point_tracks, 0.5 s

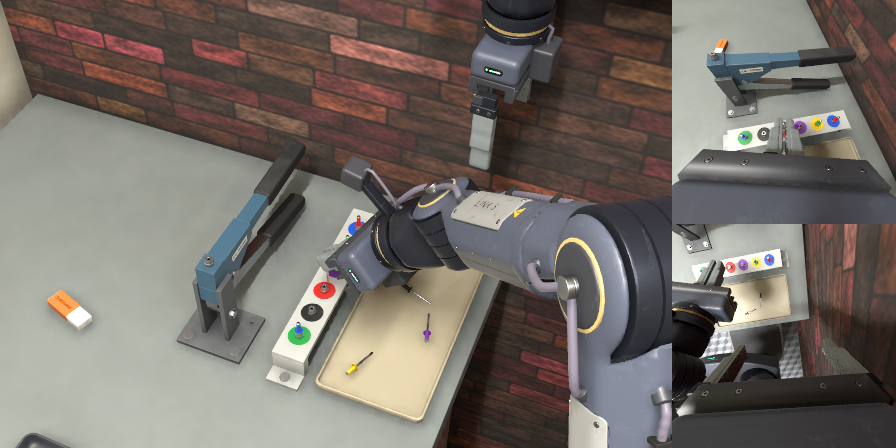R 176 -109 988, 2 68 73, 46 -66 60, 110. L -5 39 1062, -54 17 82, 62 -58 53, 4. Camera 1688, -2 -68 -74
0: (514.5, 26.7, 0.900)
1: (477.8, 158.5, 0.949)
2: (521.1, 86.2, 1.027)
10: (393.3, 240.1, 0.963)
11: (337.1, 250.7, 1.068)
12: (324.3, 262.9, 1.055)

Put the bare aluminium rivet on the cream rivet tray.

0: (514.3, 26.8, 0.900)
1: (477.7, 158.5, 0.950)
2: (520.9, 86.0, 1.027)
10: (387.6, 218.0, 0.955)
11: (356.2, 261.1, 1.061)
12: (344.3, 270.9, 1.051)
